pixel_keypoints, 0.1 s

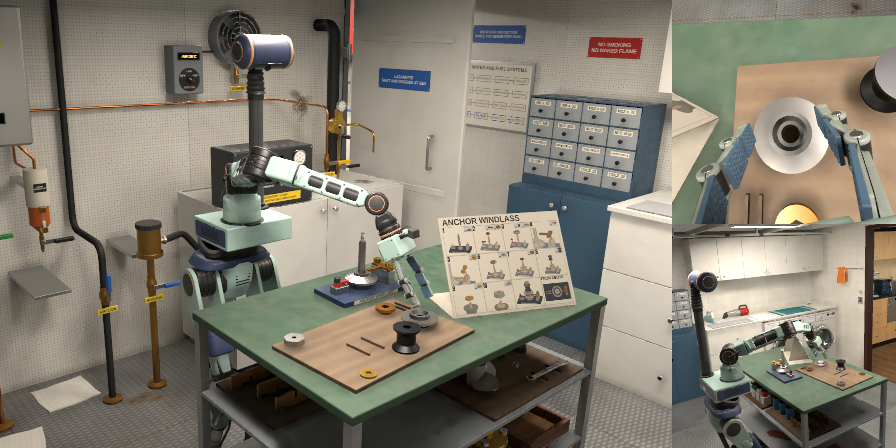R 233 197 1800, 43 90 -3, -53 22 -82, 72. Base. Camera 1640, 3 -96 -28

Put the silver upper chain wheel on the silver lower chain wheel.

R564548500590599500575615500
